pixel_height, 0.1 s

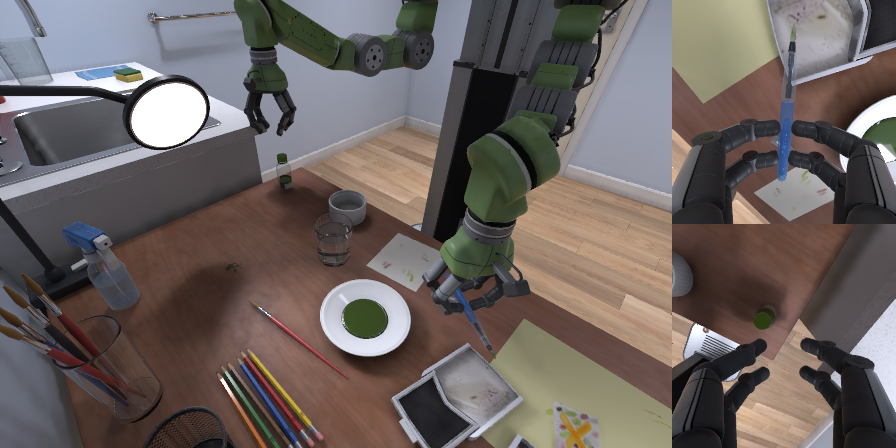R -166 304 794, -1 100 0, -96 -1 26, 37, tips 19 -26 146, 18 26 146, -18 26 147, -18 -26 146. L 197 417 326, 1 100 1, -98 1 -19, 9, tips 18 14 130, 18 -11 130, -18 -12 130, -18 12 131. Camera 459, -1 62 79, 100 1 0

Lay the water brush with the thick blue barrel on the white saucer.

R272126156500500500499t500500500i500500500m500500500r500500500 L439298042501519501491t500497499i500505498m500504498r500494497
